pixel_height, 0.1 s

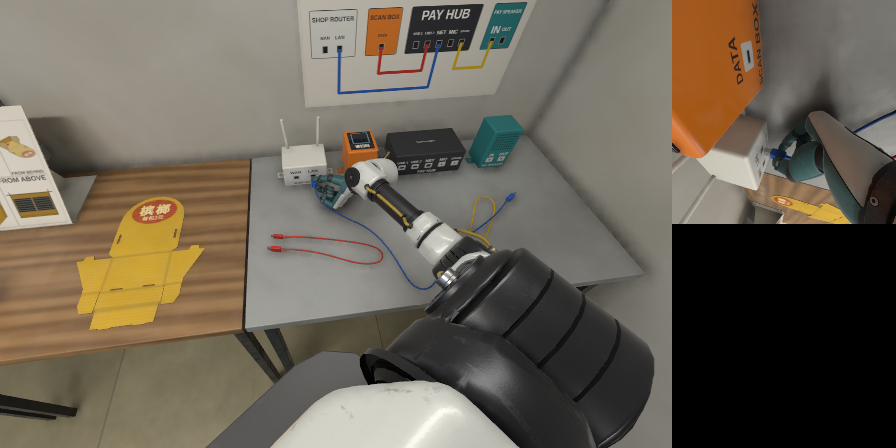R -50 624 627, -89 11 44, 9 99 -5, 2, tips 16 35 124, 16 59 125, 7 44 65, -10 42 58, -21 41 53. Base. Head -43 52. Camera 662, 1 79 61, 100 -1 0

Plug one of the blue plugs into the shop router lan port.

R316183038500500500498t499505499i501496499m500500501r500500501l500500500 B500500500
